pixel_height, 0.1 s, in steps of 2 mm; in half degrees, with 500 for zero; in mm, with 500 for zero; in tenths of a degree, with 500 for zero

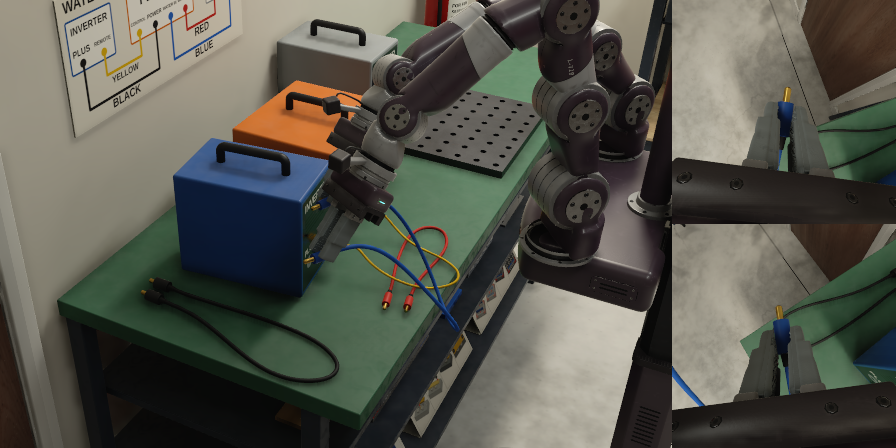R 5 807 1300, -46 80 -39, -63 1 78, 14. L -5 788 1117, -50 80 -34, -57 -1 82, 14. Base. Camera 2019, 1 55 83, 100 -2 0

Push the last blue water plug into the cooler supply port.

R330194606500500500486 L323248615500500500486
